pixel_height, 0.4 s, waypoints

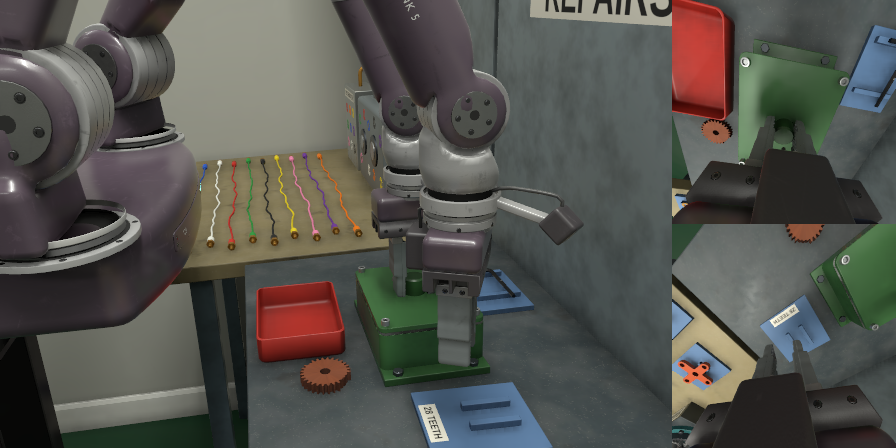R 98 319 530, -1 100 0, 32 0 95, 26. L 79 352 732, 0 100 0, 99 0 14, 27. Base. Camera 428, -2 34 94, 100 6 0

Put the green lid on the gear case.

R456341109 L413283074500500500490 B500500500
